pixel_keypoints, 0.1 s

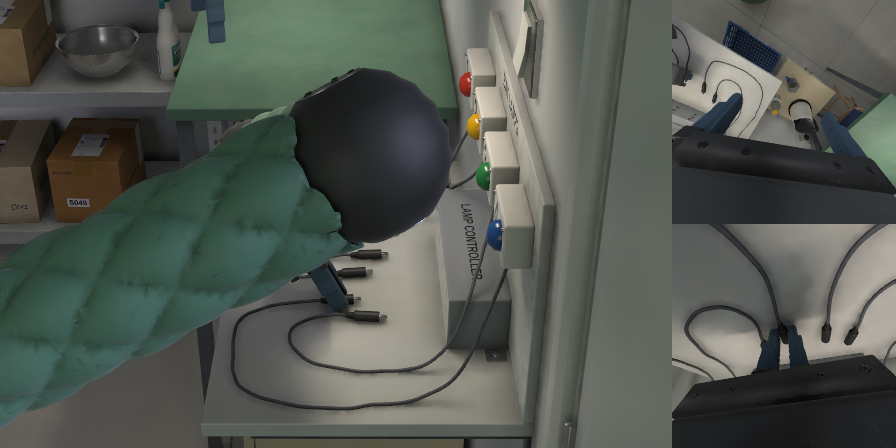R 0 84 1349, 44 76 49, -5 -52 85, 11. L -168 -269 1456, 1 86 52, -29 -49 82, 110. Camera 789, -2 -85 -52

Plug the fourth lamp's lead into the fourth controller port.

R455486498501606502499592495 L364099500362166500381216500
